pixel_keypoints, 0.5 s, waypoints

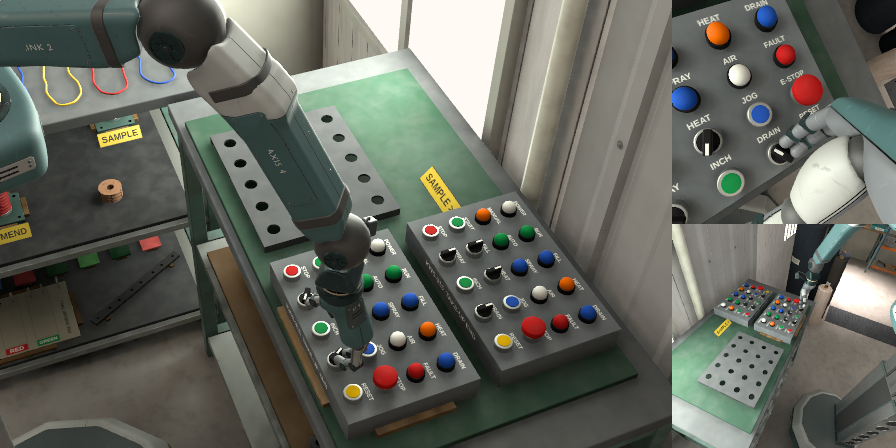R -10 158 1445, -43 23 87, 53 85 4, 79, tips 15 0 125, 21 94 126, 4 94 125. Camera 1276, 2 -69 -72

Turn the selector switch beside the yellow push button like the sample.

R515648494491601507506702498t500500500i500501500m500500500
